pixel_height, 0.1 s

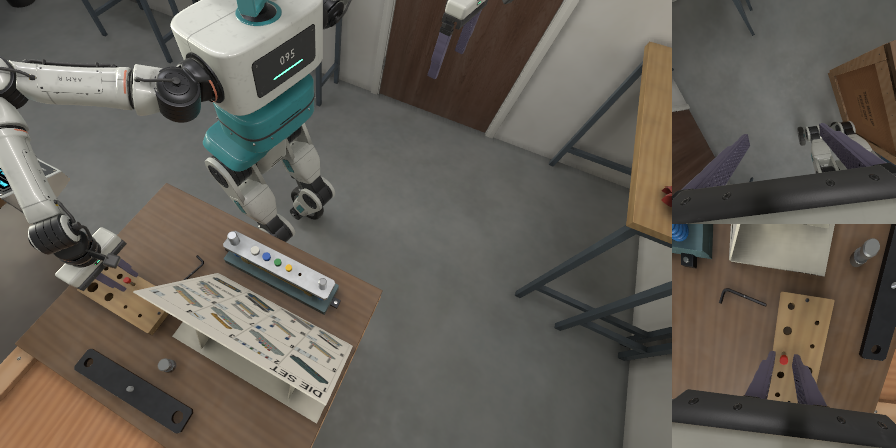R -508 845 287, 0 100 0, -46 0 -89, 32. L 314 565 805, 0 100 0, -64 0 -76, 128. Base. Camera 910, 3 88 48, 100 -4 0

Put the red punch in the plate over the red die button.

R125279066500500500470 B500500500
